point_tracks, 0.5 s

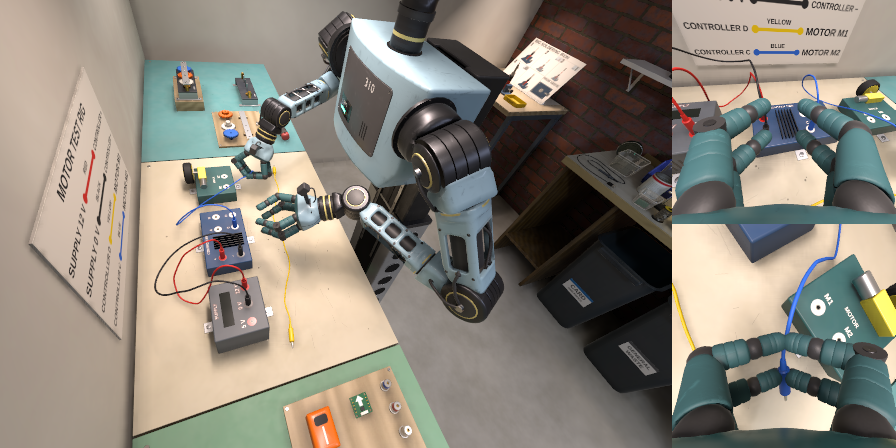R -279 -141 940, -48 82 32, -88 -46 -15, 0, tips 19 -5 109, 19 7 109, -19 9 106, -19 -9 107. L -169 -13 715, -99 16 6, -10 -81 57, 25, tips 18 21 131, 19 -20 131, -19 -21 131, -19 21 131. Base. Camera 703, 18 -65 -74
0: (261.3, 143.2, 0.902)
1: (248.9, 179.3, 0.942)
2: (243.0, 176.3, 0.939)
3: (0.019, -0.005, 0.109)
4: (0.019, 0.007, 0.109)
5: (-0.019, 0.009, 0.106)
6: (-0.019, -0.009, 0.107)
10: (313.3, 209.2, 0.708)
11: (264.1, 210.0, 0.728)
12: (263.4, 225.1, 0.702)
13: (0.018, 0.021, 0.131)
14: (0.019, -0.020, 0.131)
15: (-0.019, -0.021, 0.131)
16: (-0.019, 0.021, 0.131)
base: (0.000, 0.000, 0.000)

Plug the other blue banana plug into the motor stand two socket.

0: (258.9, 138.6, 0.904)
1: (232.6, 169.0, 0.895)
2: (228.2, 164.7, 0.898)
3: (0.019, 0.011, 0.093)
4: (0.019, -0.016, 0.084)
5: (-0.019, -0.010, 0.087)
6: (-0.019, 0.011, 0.087)
10: (313.2, 209.2, 0.708)
11: (264.1, 210.0, 0.728)
12: (263.4, 225.2, 0.702)
